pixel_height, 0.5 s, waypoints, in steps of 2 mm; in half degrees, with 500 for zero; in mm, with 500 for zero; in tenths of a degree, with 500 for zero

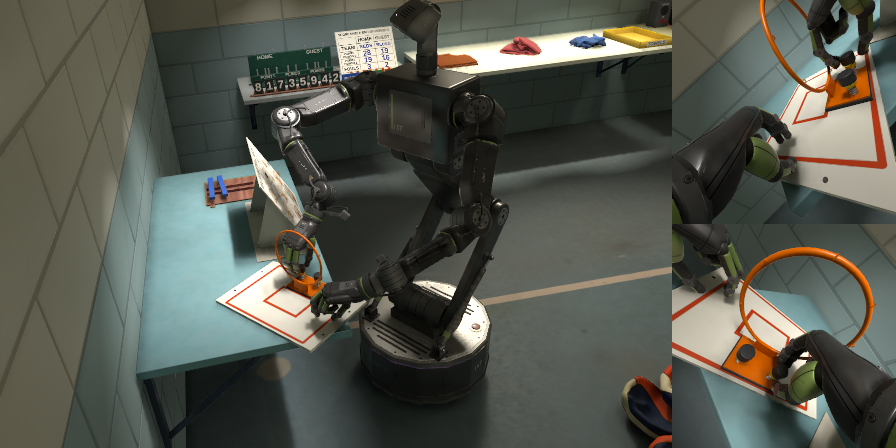R -157 955 1386, -9 100 -3, -67 -8 -74, 28, tips 14 25 124, 23 69 126, 7 68 125, -10 40 66, -22 39 59. L -82 985 1199, -41 91 3, 91 41 -9, 29, tips 15 -25 124, 24 -69 125, 6 -70 125, -10 -40 66, -22 -39 59. Base. Camera 1724, -3 51 86, 100 6 0

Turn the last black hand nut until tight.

R301265384504454501488t501507500i500494500m500497500r500500500l500500500 L327315365500500499513t499513501i500500500m500500500r500500500l500500500
